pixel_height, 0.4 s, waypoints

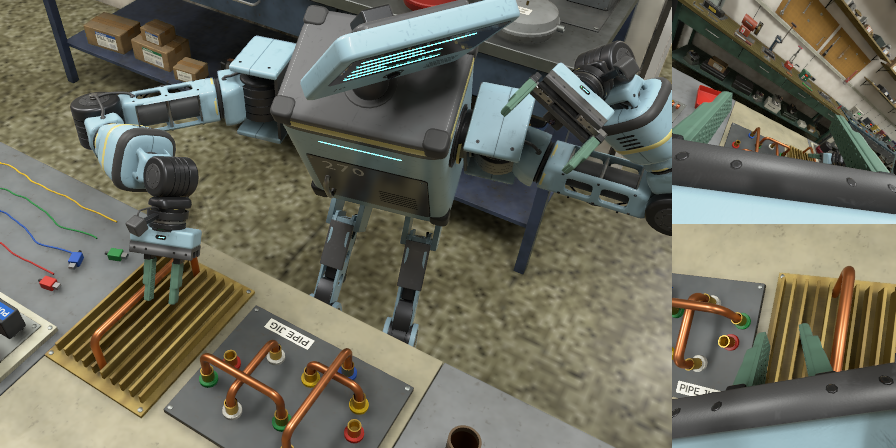R -297 931 753, -11 80 -59, -98 0 18, 34. L 300 601 784, -64 7 -76, -71 -42 56, 110. Base. Camera 1064, 1 71 71, 100 -1 0

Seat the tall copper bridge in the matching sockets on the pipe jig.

R141279127500538500500
